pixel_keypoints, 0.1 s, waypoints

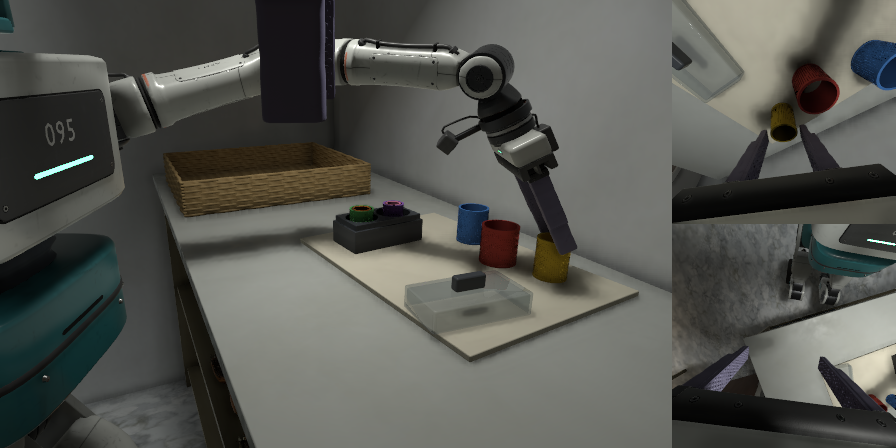R -15 -74 253, 1 95 32, 2 -32 95, 128. L 322 17 699, 47 85 25, 7 -31 95, 58. Base. Camera 1094, -1 -95 -31

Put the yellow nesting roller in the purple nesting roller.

R465061500 L687408500709505492726528510 B500500500
